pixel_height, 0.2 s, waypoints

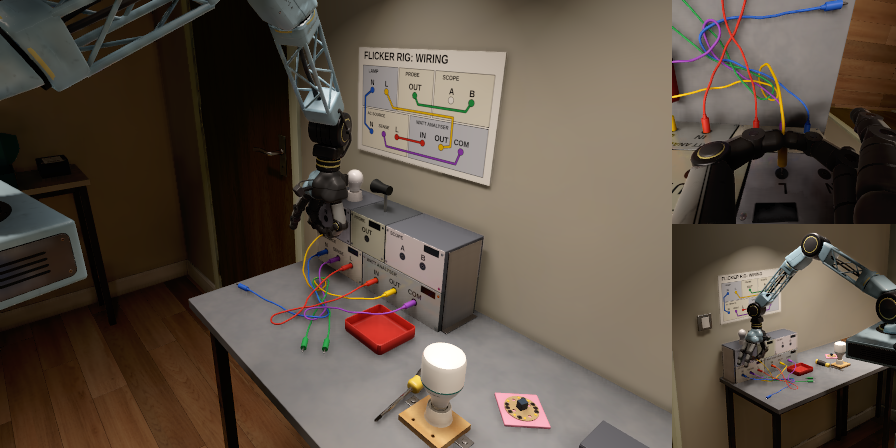R -33 487 1108, -7 100 3, -64 -7 77, 0, tips 0 -11 158, 30 95 176, 0 8 161, -30 95 177. Base. Camera 620, 0 38 92, 100 1 0

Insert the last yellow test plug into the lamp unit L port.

R325230137501499499500t500519487i500500500m500471477r500500500 B501500500
